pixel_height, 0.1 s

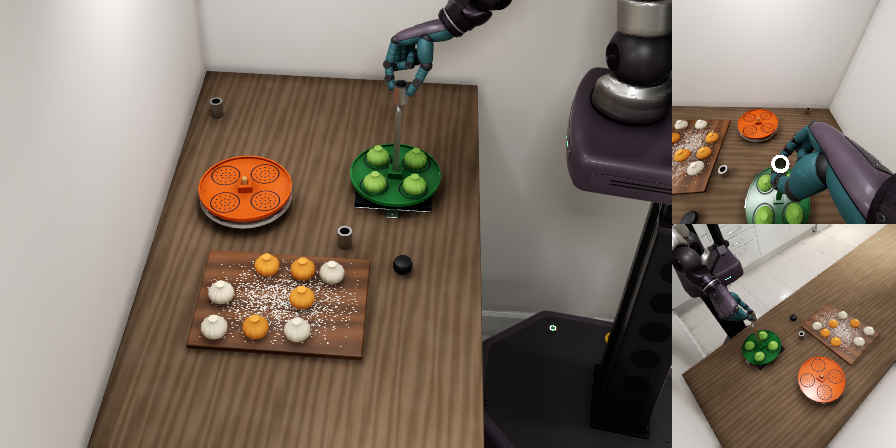R 116 1056 1418, -23 87 -44, -89 0 47, 12, tips 16 27 124, 16 63 125, 7 45 62, -10 43 56, -22 42 51. Base. Camera 1309, 0 71 71, 100 0 0

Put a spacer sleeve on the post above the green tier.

R400082250500500500488t501513497i501488496m500499500r500499500l501499500 B500500500
